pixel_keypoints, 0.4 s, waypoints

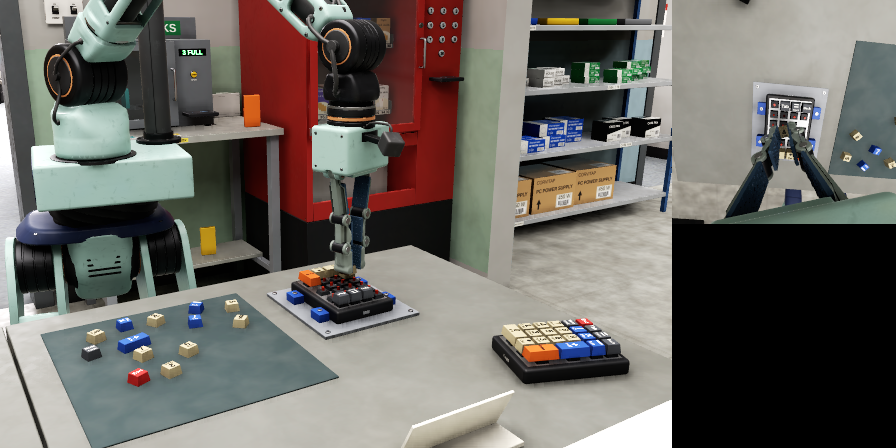R 19 44 950, 0 96 28, -62 22 -76, 15. Camera 385, 0 -96 -28

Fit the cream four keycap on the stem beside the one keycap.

R520417525527539519509543531
